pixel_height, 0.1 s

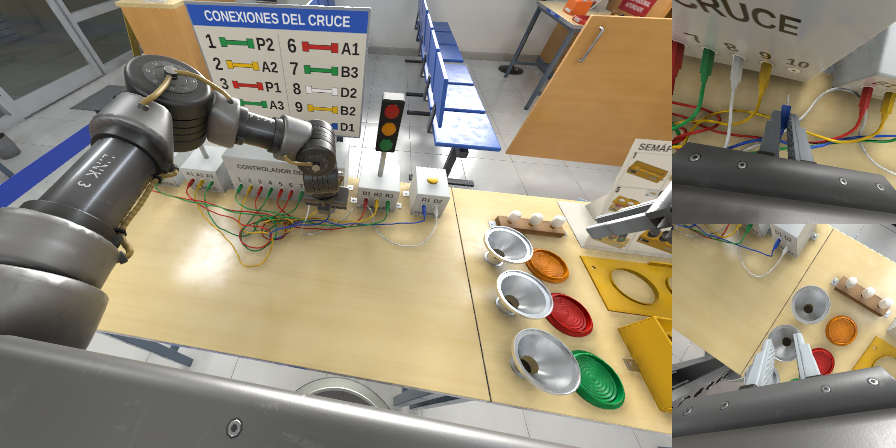R 431 317 250, -25 91 34, 81 0 59, 26. L -18 553 501, 7 92 39, 99 0 -17, 10. Base. Camera 615, 0 78 62, 100 0 0

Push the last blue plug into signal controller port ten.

R603225297 L329207061500500500490 B500500500
